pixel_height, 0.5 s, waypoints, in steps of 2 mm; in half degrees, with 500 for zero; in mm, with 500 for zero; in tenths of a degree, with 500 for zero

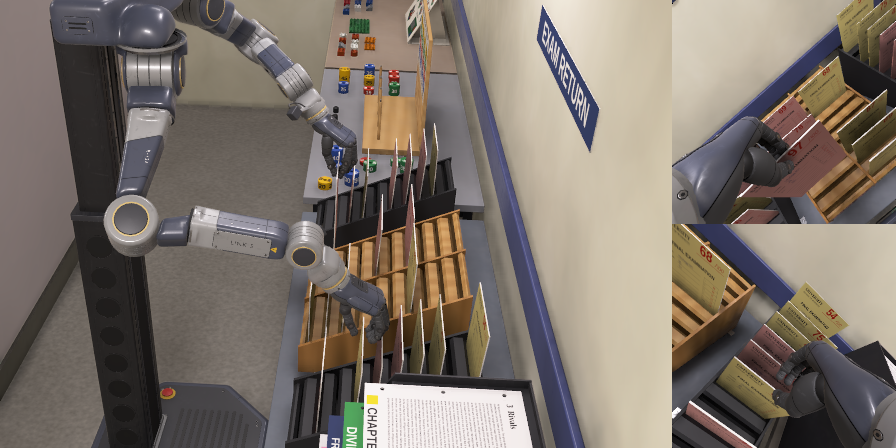R 80 1013 1240, 0 100 0, 100 0 6, 14, tips 15 32 124, 21 61 125, 4 61 125, -12 62 122, -28 64 109. L 32 937 1740, 0 100 -8, -97 2 23, 0, tips 15 -40 124, 21 -54 126, 5 -52 123, -13 -49 121, -28 -51 110. Base. Camera 2014, 2 53 85, 100 -3 0

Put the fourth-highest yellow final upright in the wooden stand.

R361329500500501500500t500500500i500500500m500499500r499500500l500500500 L319194506496500501500t500491497i499506498m500502499r500501499l500500500 B500500500
